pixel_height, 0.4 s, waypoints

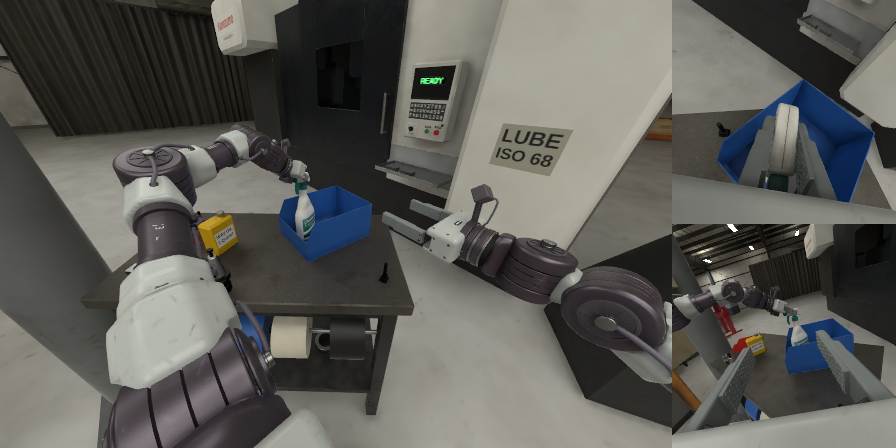R 137 221 414, -63 0 78, 78 0 63, 82. L -123 290 806, 30 57 76, 93 0 -37, 24. Camera 540, 0 52 85, 100 0 0

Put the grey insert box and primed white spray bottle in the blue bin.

R401210319 L302177250500500500522
